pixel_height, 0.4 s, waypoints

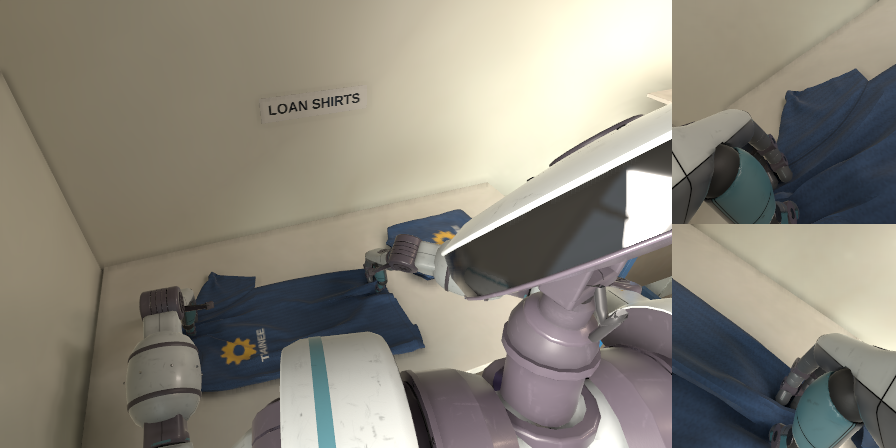R 120 938 897, -1 100 1, -33 -1 94, 23, tips 22 39 152, 30 82 154, 6 82 153. L -419 939 737, 0 100 1, 32 1 -95, 25, tips 21 -37 152, 30 -81 154, 6 -83 154. Base. Camera 959, 0 62 79, 100 1 0

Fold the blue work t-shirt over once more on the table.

R375283015500500500523t500484501i500507501m500507501 L191325015499500500520t500512501i500492502m500494501 B500500500
